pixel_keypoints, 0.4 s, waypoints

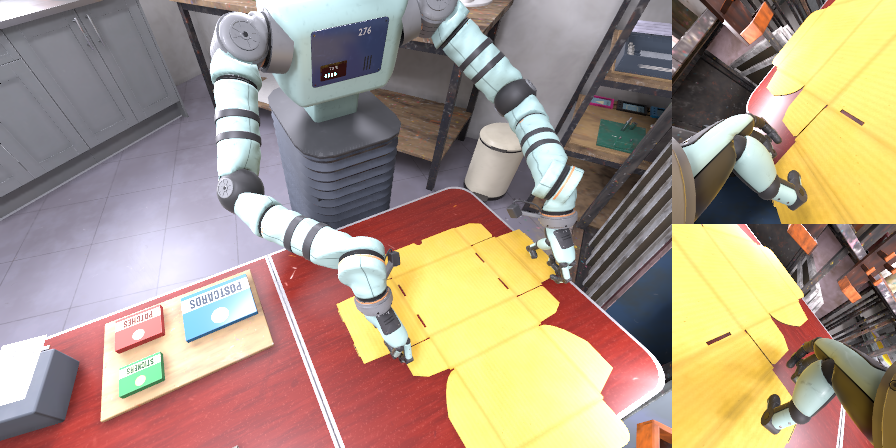R 103 229 613, 0 59 81, 52 69 -50, 28, tips 13 11 91, 13 67 91, 5 37 63. L 459 98 705, 1 59 81, -38 -75 55, 28, tips 13 -11 91, 13 -67 91, 5 -37 63. Base. Camera 636, -5 -66 -75

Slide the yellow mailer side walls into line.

R562646513t500500500i500500500m500500500 L733524510693553511711582506t500500500i500500500m500500500
